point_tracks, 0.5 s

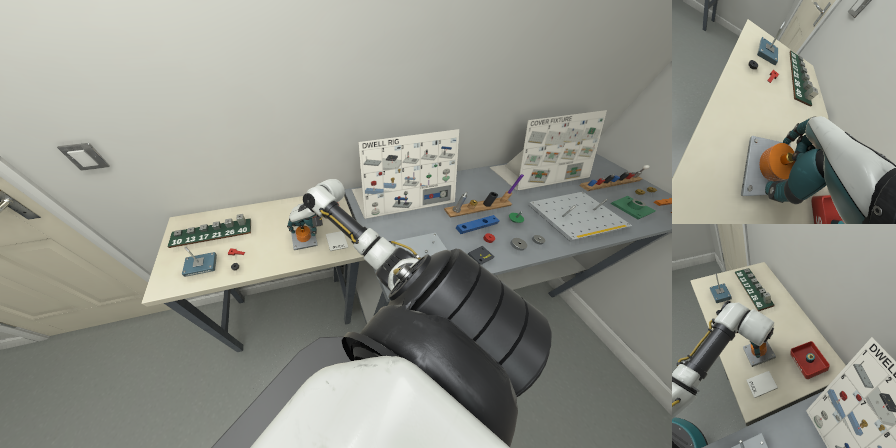R -122 29 831, 1 65 76, -99 -12 11, 41, tips 15 8 124, 15 86 126, 7 43 74, -10 40 66, -21 39 60. Base. Head -47 49. Camera 694, 0 -65 -76
0: (297.7, 208.3, 0.739)
1: (310.1, 231.8, 0.827)
2: (294.1, 229.8, 0.834)
3: (0.015, 0.008, 0.124)
4: (0.015, 0.086, 0.126)
5: (0.007, 0.043, 0.074)
6: (-0.010, 0.040, 0.066)
7: (-0.021, 0.039, 0.060)
base: (0.000, 0.000, 0.000)
head: (-0.827, 0.853)

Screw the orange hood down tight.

0: (297.4, 207.7, 0.741)
1: (307.7, 225.8, 0.846)
2: (295.3, 235.2, 0.817)
3: (0.015, 0.009, 0.124)
4: (0.015, 0.085, 0.126)
